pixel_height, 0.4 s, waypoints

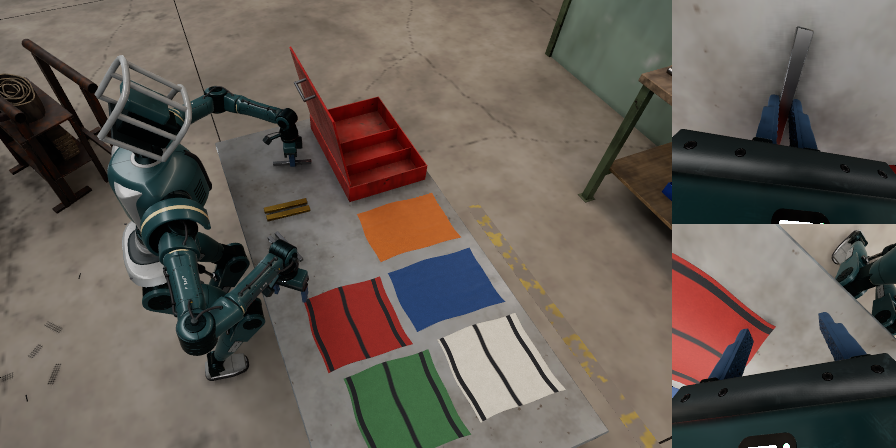R -170 1241 725, 0 100 -1, -94 0 33, 80. L -206 1297 1350, 0 100 -1, -6 1 100, 13. Base. Camera 1319, -2 78 62, 100 3 0

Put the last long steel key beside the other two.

R290293078 L290160042500507500487 B500500500
